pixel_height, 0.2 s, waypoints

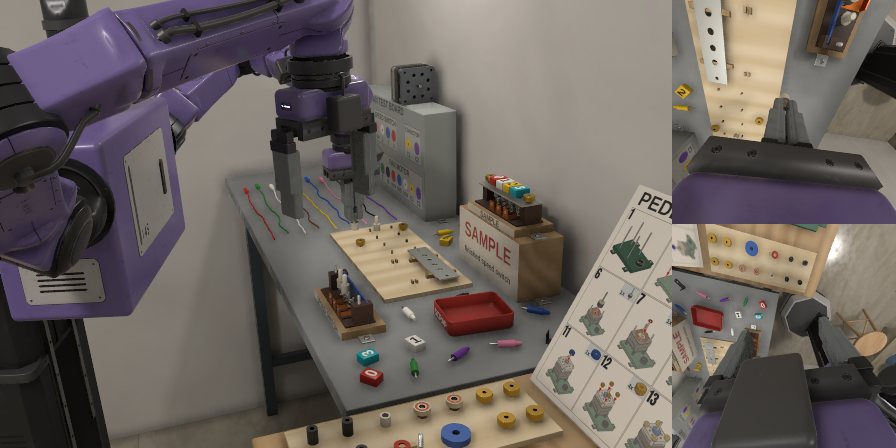R -21 232 722, 1 100 0, -77 0 -64, 94. L 8 419 1190, 0 100 1, -96 0 -29, 6. Base. Camera 545, -2 35 94, 100 6 0

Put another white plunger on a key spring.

R329193313500500500500 L350224125499500500494 B500500500
